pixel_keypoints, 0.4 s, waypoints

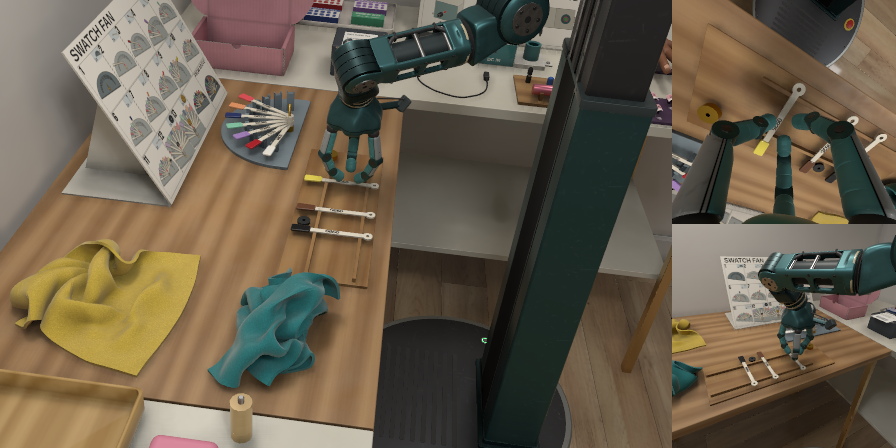R 24 -93 1331, -7 80 60, -12 59 -80, 22, tips 0 -19 153, 17 10 153, -16 10 152. Base. Camera 766, 7 -80 -60

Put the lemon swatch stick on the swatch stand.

R516348512512428510510444513i500500500m500500500 B500500500
